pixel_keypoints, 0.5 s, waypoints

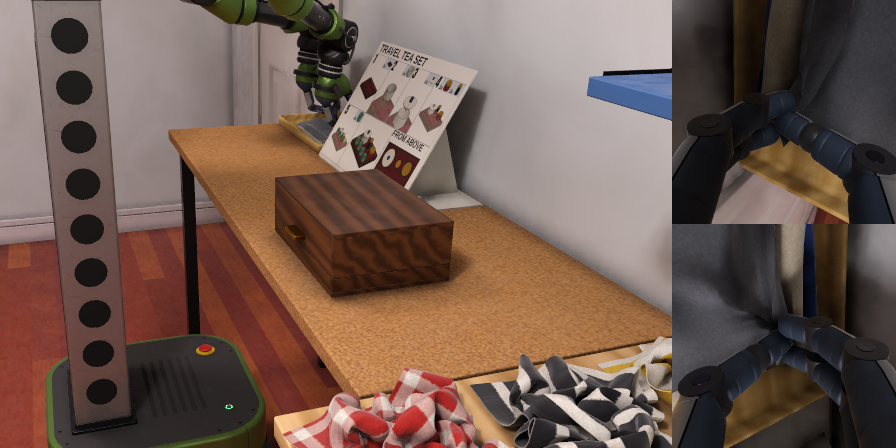R 36 -243 1893, 41 74 53, 84 -54 11, 0, tips 0 -5 146, 12 5 147, -12 5 147. L -13 -303 2047, 45 79 42, -82 55 -14, 0, tips 0 3 140, 12 -2 147, -12 -10 142. Base. Camera 1263, 3 -94 -35

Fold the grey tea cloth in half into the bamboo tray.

R496292500510357500520347501t500485499i500514499m500515499 L475273500490335500500325501t500518504i500486499m500487503
